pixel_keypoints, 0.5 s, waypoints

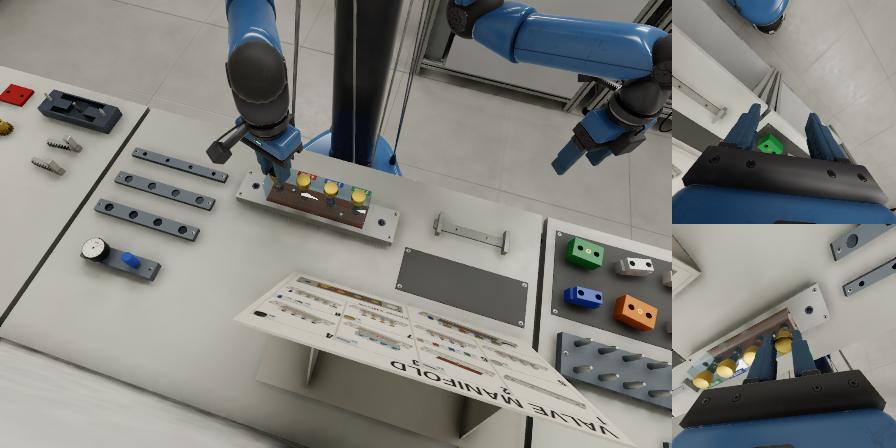R -108 -96 695, -3 44 90, -81 -54 23, 24. L 442 -115 705, -3 44 90, 95 -25 16, 64. Base. Camera 1534, 3 -44 -90

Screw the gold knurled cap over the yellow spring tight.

R431353500438427502441413499 L785337500 B500500500
